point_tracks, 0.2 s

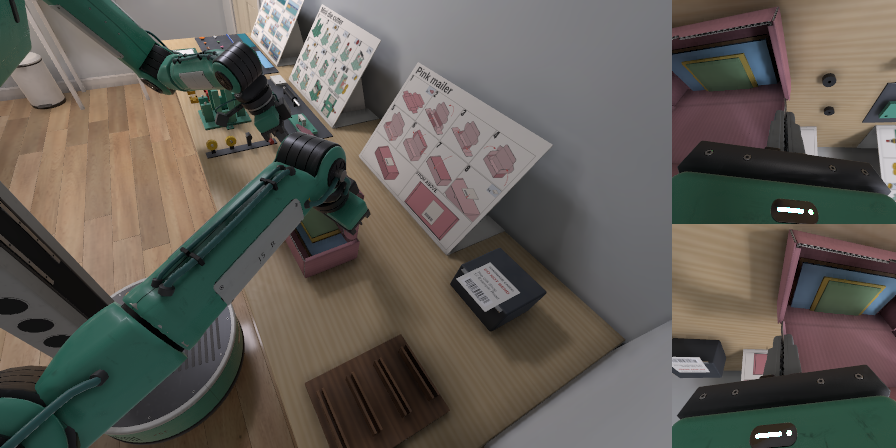R 21 0 592, 26 38 89, -73 -53 43, 2. L -109 -185 753, 40 57 72, -15 -74 66, 2. Base. Camera 569, 5 -68 -74
0: (328.7, 194.2, 0.485)
1: (350.3, 226.1, 0.587)
2: (341.6, 219.9, 0.596)
10: (262.3, 105.2, 0.666)
11: (290.0, 144.3, 0.760)
12: (290.4, 149.5, 0.745)
base: (0.000, 0.000, 0.000)

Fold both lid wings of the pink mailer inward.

0: (316.9, 184.0, 0.502)
1: (343.7, 222.3, 0.595)
2: (338.5, 215.6, 0.606)
10: (264.6, 113.7, 0.646)
11: (289.9, 148.9, 0.750)
12: (292.9, 153.5, 0.738)
